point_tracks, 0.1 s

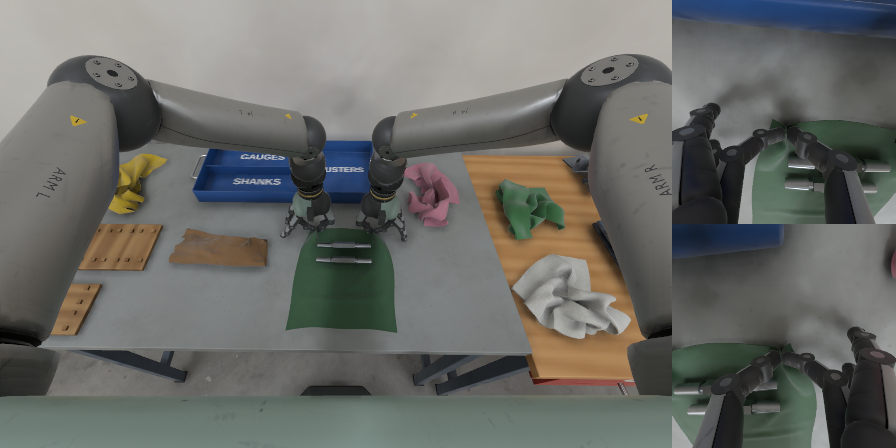R 105 15 776, -1 58 81, 100 3 -1, 0, tips 0 -12 144, 23 78 145, 0 5 143, -23 77 145. L -57 10 780, 1 58 81, 100 1 -2, 0, tips 0 12 144, 23 -78 145, 0 -6 143, -23 -84 143. Base. Head 0 54. Camera 665, 0 -58 -82
0: (379.7, 200.0, 0.678)
1: (370.1, 228.5, 0.776)
2: (377.5, 228.7, 0.775)
3: (0.000, -0.012, 0.144)
4: (0.023, 0.078, 0.145)
5: (0.000, 0.005, 0.143)
6: (-0.023, 0.077, 0.145)
10: (310.6, 197.8, 0.683)
11: (317.8, 226.6, 0.780)
12: (310.5, 226.5, 0.781)
13: (0.000, 0.012, 0.144)
14: (0.023, -0.078, 0.145)
15: (0.000, -0.006, 0.143)
16: (-0.023, -0.084, 0.143)
base: (0.000, 0.000, 0.000)
head: (-0.001, 0.949)

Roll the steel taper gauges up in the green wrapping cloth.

0: (380.4, 198.5, 0.661)
1: (371.0, 228.0, 0.759)
2: (378.5, 228.1, 0.758)
3: (0.000, 0.001, 0.139)
4: (0.023, 0.078, 0.146)
5: (0.000, -0.008, 0.137)
10: (310.3, 196.7, 0.666)
11: (317.2, 226.4, 0.763)
12: (309.7, 226.3, 0.763)
13: (0.000, 0.000, 0.138)
15: (0.000, 0.008, 0.137)
16: (-0.023, -0.089, 0.140)
head: (-0.003, 0.949)
